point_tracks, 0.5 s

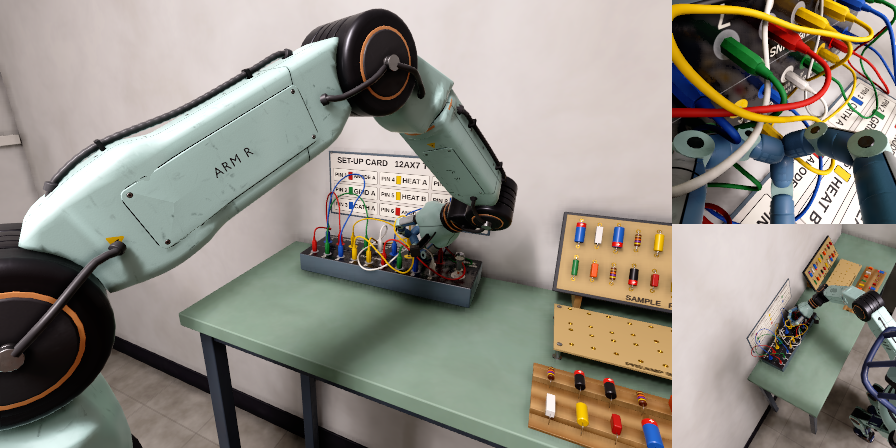R 166 24 861, -36 24 90, -23 -96 16, 0, tips 0 -8 130, 8 2 134, -7 2 133. Base. Camera 428, -3 -94 -34
0: (441.6, 220.8, 0.753)
1: (410.0, 238.2, 0.859)
2: (407.7, 229.6, 0.862)
3: (0.000, -0.008, 0.130)
4: (0.008, 0.002, 0.134)
5: (-0.007, 0.002, 0.133)
base: (0.000, 0.000, 0.000)

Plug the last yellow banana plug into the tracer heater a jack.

0: (440.6, 224.1, 0.768)
1: (409.7, 240.6, 0.874)
2: (407.4, 232.2, 0.878)
3: (0.000, -0.005, 0.128)
4: (-0.005, -0.002, 0.124)
5: (0.005, -0.003, 0.124)
